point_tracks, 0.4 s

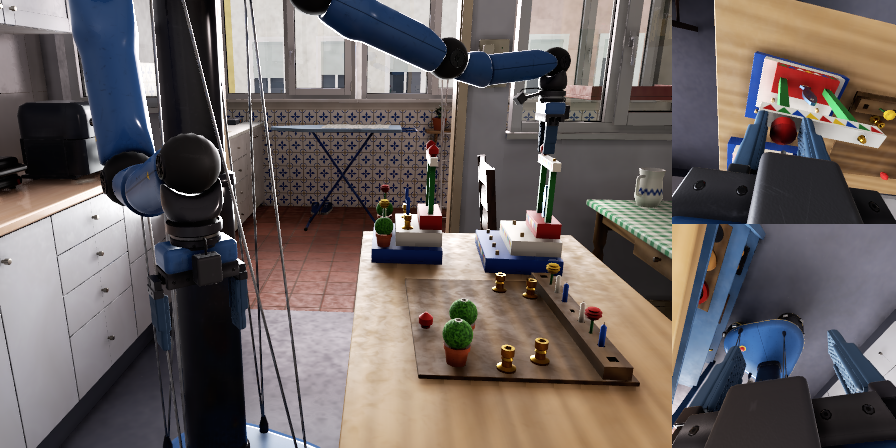R -180 140 719, 0 96 27, -83 15 -54, 94. L 569 -204 1438, 0 97 25, -8 25 -96, 36. Base. Camera 495, 0 -96 -27
0: (195.0, 242.1, 0.686)
1: (240.6, 316.1, 0.750)
2: (159.2, 338.1, 0.688)
10: (549.8, 102.0, 1.408)
11: (548.4, 148.6, 1.411)
12: (542.1, 146.3, 1.465)
base: (0.000, 0.000, 0.000)

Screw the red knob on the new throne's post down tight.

0: (194.9, 242.3, 0.686)
1: (240.5, 316.3, 0.749)
2: (159.1, 338.3, 0.688)
10: (549.5, 101.7, 1.407)
11: (555.4, 148.1, 1.419)
12: (535.1, 146.4, 1.457)
